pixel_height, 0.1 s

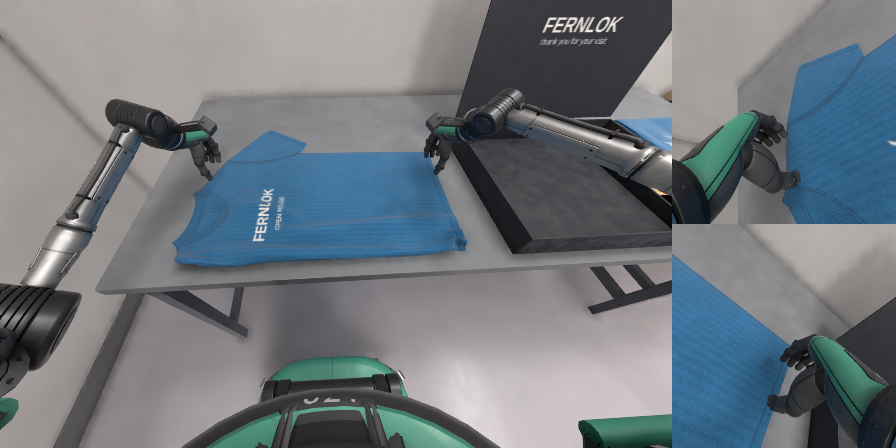R 273 404 504, 0 100 1, -6 -1 100, 55, tips 15 12 124, 21 82 126, 4 82 126, -13 83 122, -28 85 109. L -332 405 478, -1 100 1, 7 1 -100, 55, tips 15 -12 124, 21 -82 125, 4 -82 125, -12 -82 122, -28 -84 109. Base. Camera 460, 1 81 58, 100 -1 0

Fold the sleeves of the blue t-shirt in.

R430162045500500500501t500500500i500500500m500500500r500500500l500500500 L214167044t500500500i500500500m500500500r500500500l500500500 B500500500
